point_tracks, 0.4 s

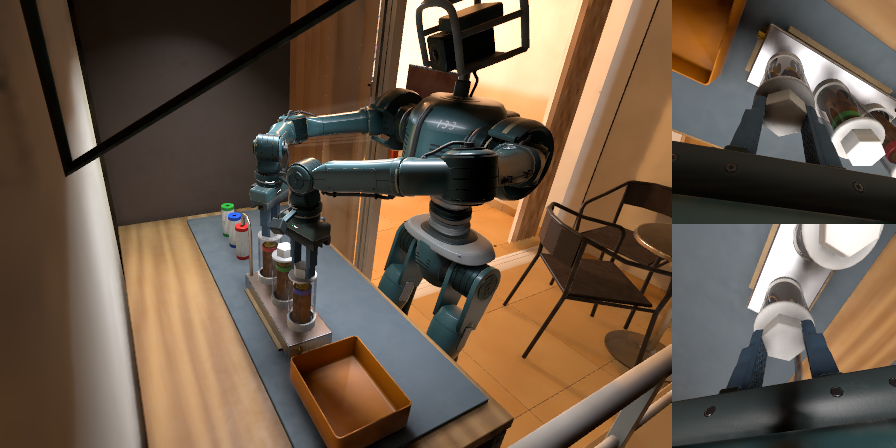R -167 10 1003, -6 89 44, -36 39 -85, 35. L -71 94 851, -6 90 44, -70 -35 62, 35. Base. Camera 671, 7 -89 -44
0: (268.8, 182.9, 0.950)
1: (274.9, 222.8, 1.027)
2: (264.0, 231.6, 0.980)
10: (303.7, 216.4, 0.798)
11: (294.0, 261.2, 0.868)
12: (310.7, 272.0, 0.833)
base: (0.000, 0.000, 0.000)

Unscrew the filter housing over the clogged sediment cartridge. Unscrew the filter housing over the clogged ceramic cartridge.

0: (268.8, 182.8, 0.950)
1: (268.0, 225.4, 1.011)
2: (270.9, 228.7, 0.995)
10: (303.5, 216.5, 0.797)
11: (297.5, 266.5, 0.849)
12: (306.8, 266.5, 0.852)
